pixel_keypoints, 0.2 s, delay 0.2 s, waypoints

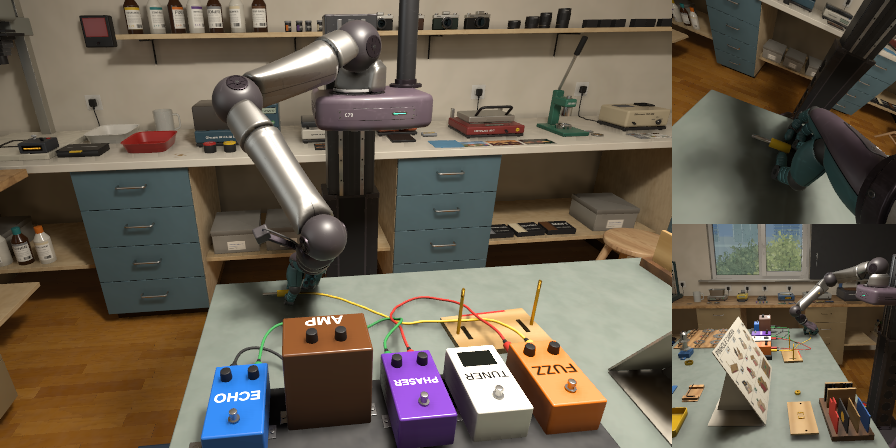R -99 152 895, -30 87 39, -2 -41 91, 11, tips 17 29 106, 17 66 108, 7 44 74, -10 40 66, -21 39 60. Base. Camera 499, -1 -91 -41

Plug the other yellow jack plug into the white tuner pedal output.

R468533499451610503453601495t500504500i501491500m500500500r500500500l500500500 B501500500
